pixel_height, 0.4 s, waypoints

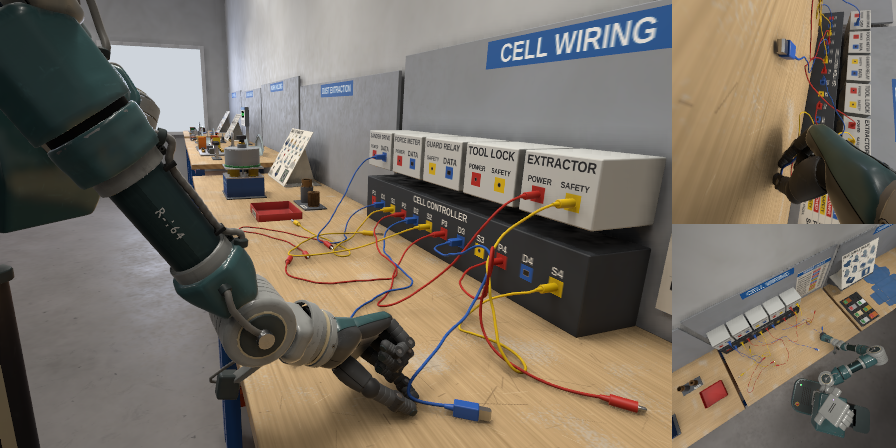R 88 327 446, 76 62 -21, 27 0 96, 2, tips 15 34 124, 16 58 125, 6 44 70, -10 40 62, -21 40 55. Base. Camera 339, 0 25 97, 100 -1 0

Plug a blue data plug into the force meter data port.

R386366047500500500513t500492500i499509500m500500503r500499505l500499504 B500500500
